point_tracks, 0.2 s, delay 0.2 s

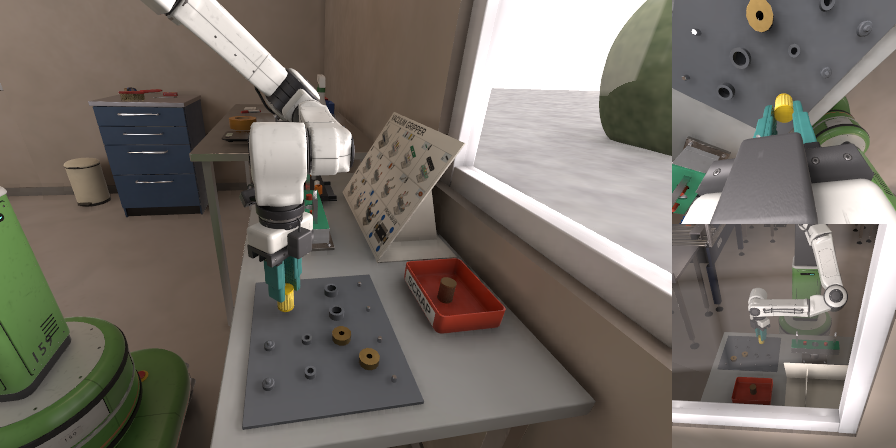R -85 103 524, -3 89 45, -57 36 -74, 26. Base. Camera 395, 3 -89 -45
0: (280.2, 220.5, 0.470)
1: (293.0, 278.9, 0.541)
2: (273.7, 293.1, 0.506)
base: (0.000, 0.000, 0.000)

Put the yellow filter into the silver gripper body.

0: (279.3, 159.4, 0.441)
1: (288.2, 233.2, 0.501)
2: (277.7, 237.4, 0.488)
